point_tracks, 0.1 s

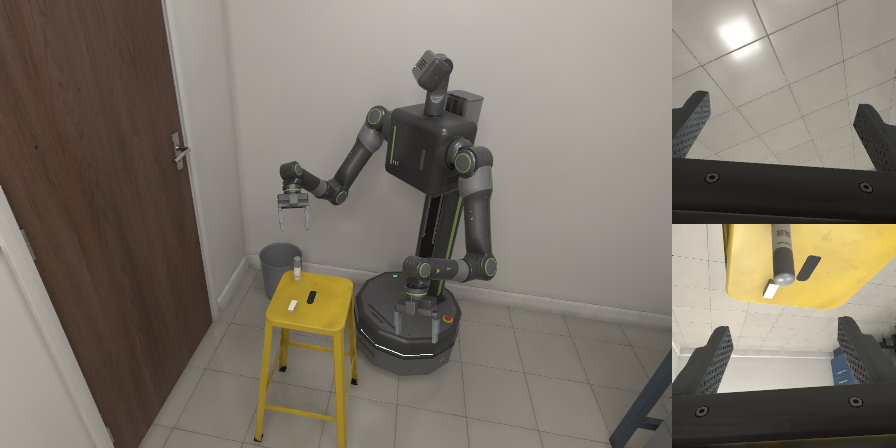R -150 11 1507, 8 99 -13, 98 -6 17, 80. L 246 338 1272, 2 99 14, 81 6 -58, 110. Camera 1660, 4 -85 -53
0: (291.5, 193.8, 1.522)
1: (280.0, 227.0, 1.498)
2: (307.5, 225.3, 1.515)
10: (415.5, 295.3, 1.256)
11: (435.3, 337.8, 1.235)
12: (396.2, 328.6, 1.310)

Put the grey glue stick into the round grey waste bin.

0: (291.4, 198.5, 1.532)
1: (279.9, 231.6, 1.509)
2: (307.2, 229.8, 1.526)
10: (414.4, 300.0, 1.266)
11: (434.0, 342.3, 1.245)
12: (395.2, 332.8, 1.320)
